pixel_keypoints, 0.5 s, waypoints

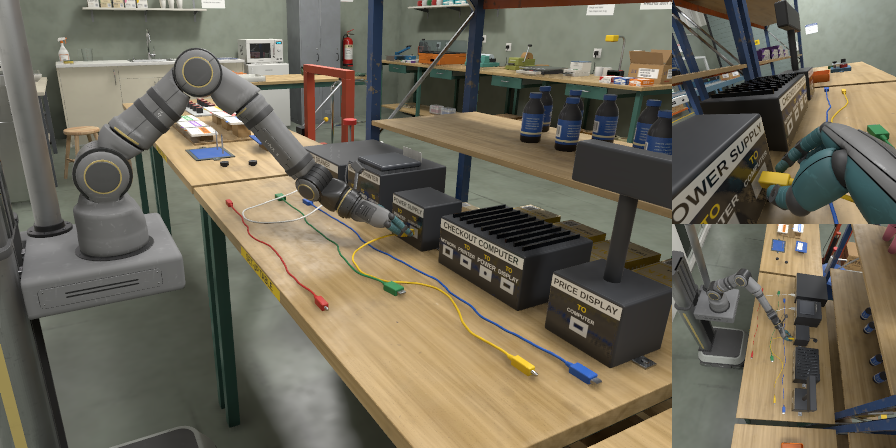R 145 14 1110, 76 43 49, 40 29 -87, 6, tips 9 28 103, 13 55 105, 6 38 53. Base. Camera 444, 0 -94 -35

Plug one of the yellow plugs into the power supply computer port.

R518473493558510491563513496t500500499i500498500 B500500500
